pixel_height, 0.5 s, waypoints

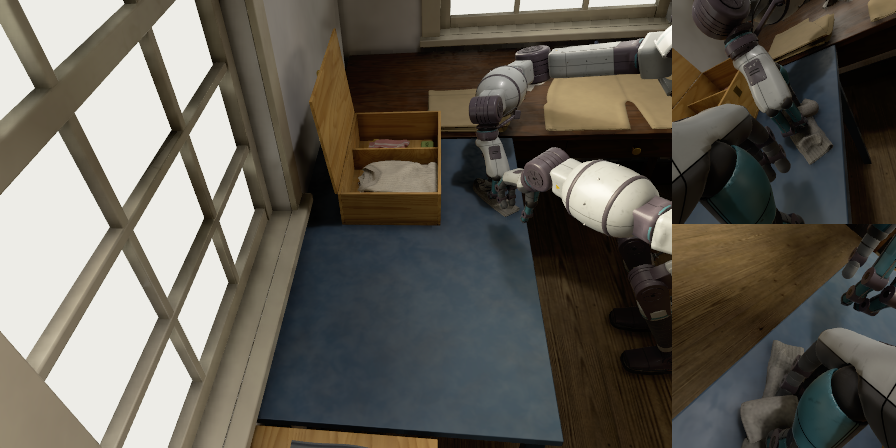R 372 1124 1352, -1 97 23, 8 23 -97, 30, tips 21 32 153, 30 83 155, 6 83 155. L 388 1047 1150, 0 100 0, 35 0 -94, 50, tips 21 -23 153, 30 -94 154, 5 -93 154. Base. Camera 1156, -8 67 74, 99 11 0

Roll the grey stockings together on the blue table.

R493186032513498501473t502516497i500488497m500493498 L516208109501501500501t500500500i500500500 B500500500
